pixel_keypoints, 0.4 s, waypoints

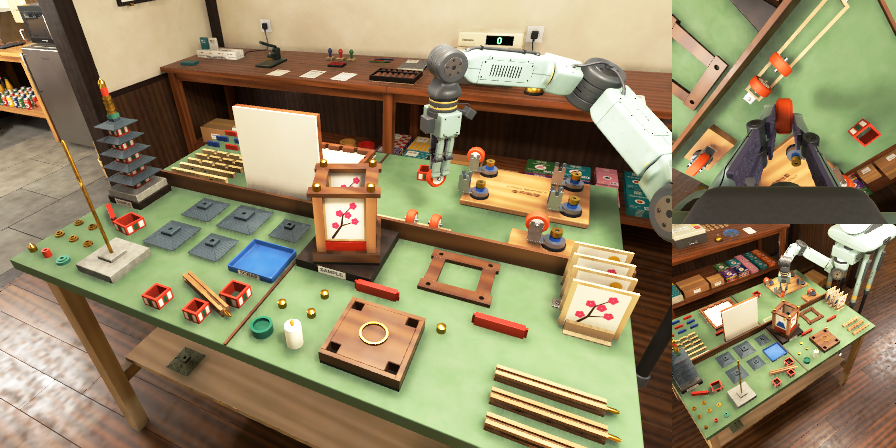R 249 -141 1047, 5 82 57, -32 -52 79, 20. Base. Camera 642, -5 -83 -56

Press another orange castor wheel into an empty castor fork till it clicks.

R630325532623398533623390527 B500500500
